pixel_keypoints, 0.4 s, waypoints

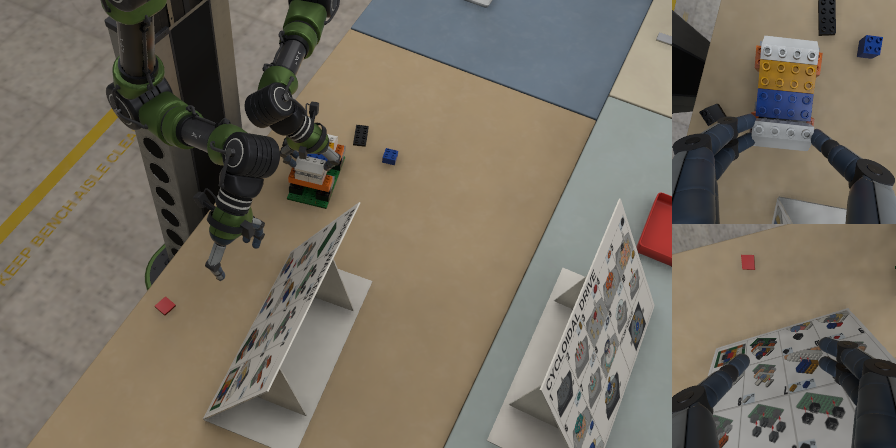R -187 60 1552, -2 58 82, 56 -67 49, 76, tips 0 -47 145, 12 46 146, -12 46 146. L -54 -137 1836, 4 36 93, 96 23 -13, 57, tips 0 36 145, 12 -38 147, -12 -38 147. Base. Camera 1536, 2 -58 -82

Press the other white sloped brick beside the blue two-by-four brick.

R394491500383575499416520501t500499500 L472375507488415507462407506t500467488i500531492m500530493 B500500500
